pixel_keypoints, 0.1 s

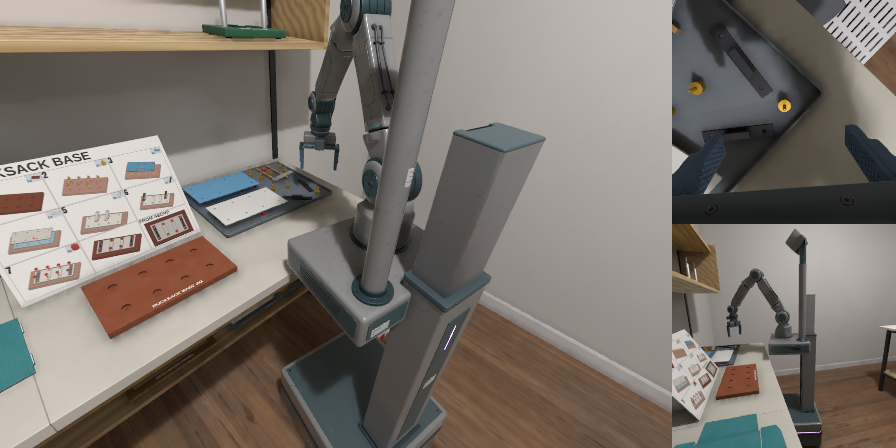R -64 -215 1135, -7 81 58, 100 4 7, 110. Base. Camera 593, 8 -82 -56

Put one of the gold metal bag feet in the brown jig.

R483368505463414503498417503 B500500500
